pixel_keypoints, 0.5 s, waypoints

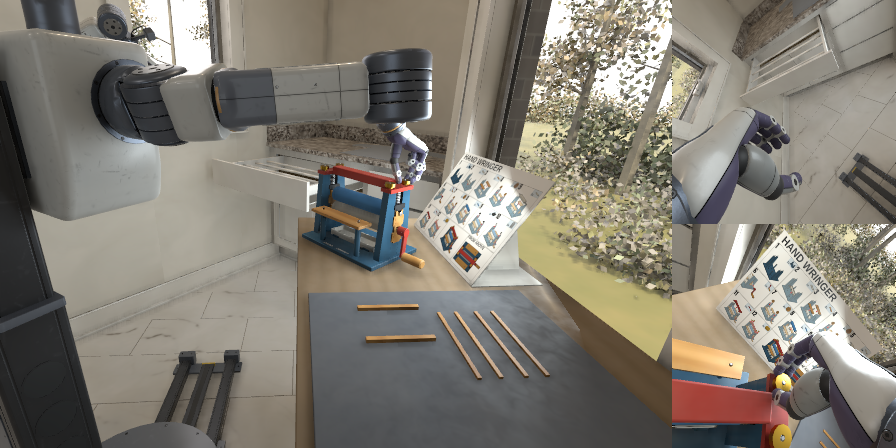R 179 -120 921, -4 94 34, 92 -10 38, 17, tips 12 30 123, 24 59 124, 7 65 125, -10 43 56, -22 42 51. L -573 -398 1109, -5 94 35, -28 32 -90, 42, tips 15 -18 125, 21 -75 125, 4 -76 125, -12 -76 122, -27 -78 109. Base. Camera 1258, 4 -94 -35

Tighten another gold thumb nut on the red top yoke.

R573361498559431494578430502t502489500i500515501m500507500r500499503l500499503 L315249499311311495328311503t500501500i500501501r500500500 B500500500
